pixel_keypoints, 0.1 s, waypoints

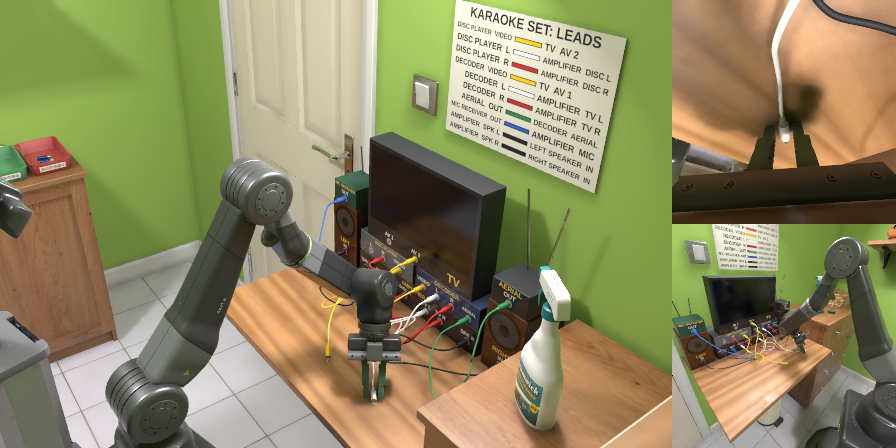R 79 356 1409, -1 100 6, 100 1 -3, 21. Base. Camera 1822, -1 -87 -49

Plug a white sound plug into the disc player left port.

R537664500532748500541748500 B500500500
